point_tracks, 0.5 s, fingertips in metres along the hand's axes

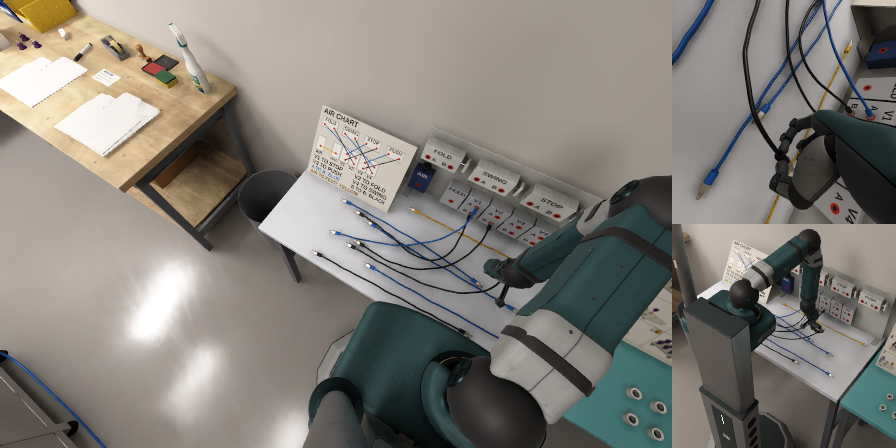R 544 180 927, 67 48 57, -35 -47 81, 2, tips 17 35 106, 24 58 107, 6 45 62. Base. Camera 1846, 0 -44 -90
0: (490.0, 263.8, 0.858)
1: (506.0, 280.8, 0.918)
2: (500.5, 276.6, 0.936)
3 thumb: (0.017, 0.035, 0.106)
4 index: (0.024, 0.058, 0.107)
5 middle: (0.006, 0.045, 0.062)
base: (0.000, 0.000, 0.000)

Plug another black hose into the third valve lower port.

0: (492.3, 245.4, 0.896)
1: (509.6, 254.5, 0.962)
2: (503.2, 253.6, 0.977)
3 thumb: (0.018, 0.049, 0.098)
4 index: (0.022, 0.045, 0.099)
5 middle: (0.006, 0.044, 0.063)
